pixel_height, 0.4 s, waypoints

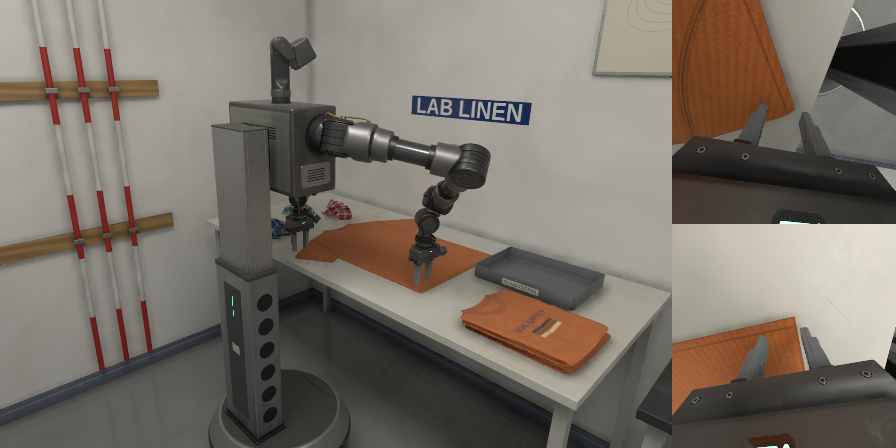R 301 688 1445, -1 100 0, -74 0 -68, 45. L -140 687 1731, 0 100 0, -74 0 -68, 45. Base. Camera 736, 0 32 95, 100 -1 0

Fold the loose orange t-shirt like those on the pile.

R422286013500499499500 L300253013501499499500
